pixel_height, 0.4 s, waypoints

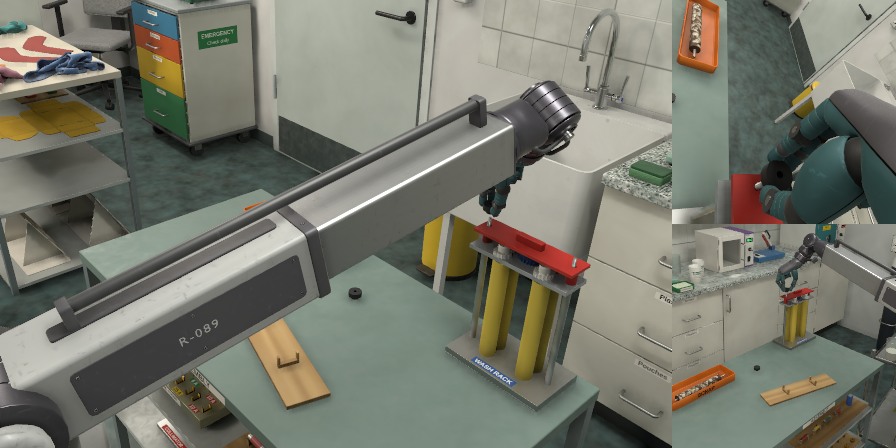R 270 520 1005, 0 100 1, -15 -1 99, 19, tips 15 28 122, 24 61 123, 6 63 123, -8 29 64, -17 31 57. Base. Camera 818, 1 49 87, 100 -2 0

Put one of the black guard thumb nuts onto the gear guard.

R490205291500498500486t502516495i499492498m500493497r500500499l501500501 B500500500
